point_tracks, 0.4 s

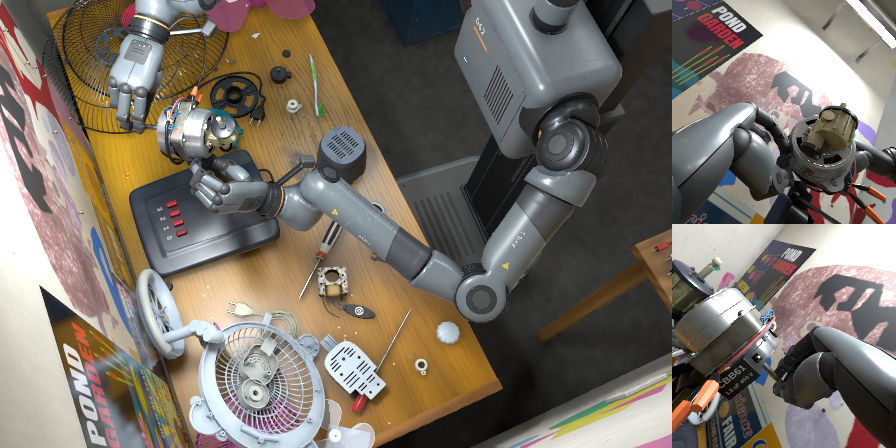R -333 -172 1121, -25 75 61, -18 59 -79, 2, tips 17 37 123, 24 56 125, 6 55 124, -14 43 56. L -241 -108 1129, -80 -59 -1, 33 -47 82, 0, tips 17 -35 107, 24 -52 109, 6 -44 65, -13 -41 58. Base. Camera 1384, 4 -38 -93
0: (142.4, 56.3, 1.047)
1: (139.9, 117.7, 1.130)
2: (134.5, 123.7, 1.112)
3: (0.017, 0.037, 0.123)
4: (0.024, 0.056, 0.125)
5: (0.006, 0.055, 0.124)
6: (-0.014, 0.043, 0.056)
10: (249.9, 201.6, 1.131)
11: (195.9, 157.4, 1.137)
12: (189.9, 161.9, 1.121)
13: (0.017, -0.035, 0.107)
14: (0.024, -0.052, 0.109)
15: (0.006, -0.044, 0.065)
16: (-0.013, -0.041, 0.058)
base: (0.000, 0.000, 0.000)

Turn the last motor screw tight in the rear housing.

0: (142.6, 56.3, 1.048)
1: (139.9, 117.9, 1.129)
2: (135.0, 123.4, 1.113)
3: (0.020, 0.054, 0.116)
4: (0.023, 0.045, 0.120)
5: (0.006, 0.050, 0.122)
6: (-0.013, 0.043, 0.056)
10: (251.2, 200.9, 1.150)
11: (197.6, 154.3, 1.140)
12: (189.3, 164.5, 1.121)
13: (0.017, -0.027, 0.108)
14: (0.026, -0.061, 0.109)
15: (0.006, -0.043, 0.071)
16: (-0.013, -0.040, 0.062)
